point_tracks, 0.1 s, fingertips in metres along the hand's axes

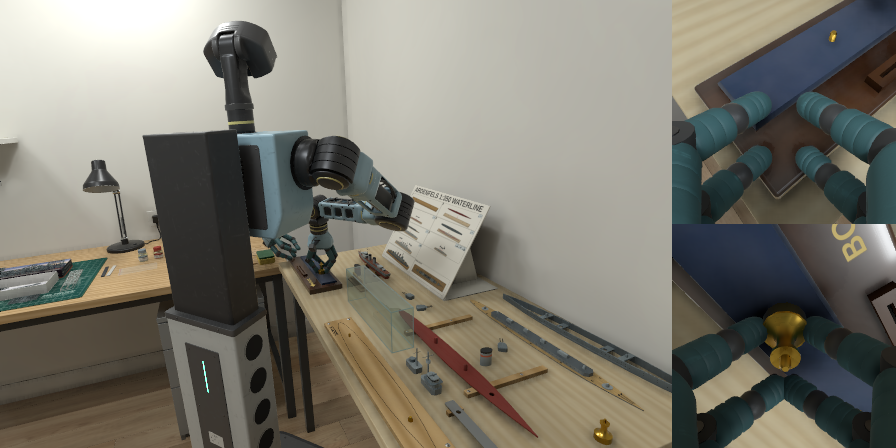R -43 148 1345, 9 92 38, -96 -2 27, 17, tips 19 -16 130, 19 17 130, -19 5 126, -19 -5 126. L -164 109 1497, 80 58 -14, -35 27 -90, 13, tips 19 15 131, 19 -15 131, -19 -15 131, -19 15 131. Base. Camera 537, -6 -96 -27
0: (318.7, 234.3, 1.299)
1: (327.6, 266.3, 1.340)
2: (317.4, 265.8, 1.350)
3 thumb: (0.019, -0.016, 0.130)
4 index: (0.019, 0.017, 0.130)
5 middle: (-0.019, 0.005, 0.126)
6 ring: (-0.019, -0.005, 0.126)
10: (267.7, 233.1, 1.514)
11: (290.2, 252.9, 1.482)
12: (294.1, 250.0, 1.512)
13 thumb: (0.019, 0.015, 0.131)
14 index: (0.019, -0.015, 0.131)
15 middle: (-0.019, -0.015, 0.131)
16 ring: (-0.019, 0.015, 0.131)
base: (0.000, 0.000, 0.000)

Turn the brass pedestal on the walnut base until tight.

0: (319.1, 234.4, 1.299)
1: (327.0, 267.6, 1.330)
2: (323.2, 265.9, 1.348)
3 thumb: (0.019, 0.012, 0.115)
4 index: (0.019, -0.024, 0.102)
5 middle: (-0.019, -0.023, 0.105)
6 ring: (-0.019, 0.023, 0.106)
10: (267.9, 234.0, 1.515)
11: (290.3, 253.9, 1.483)
12: (294.2, 251.0, 1.513)
13 thumb: (0.019, 0.015, 0.132)
15 middle: (-0.019, -0.026, 0.134)
16 ring: (-0.019, 0.019, 0.132)
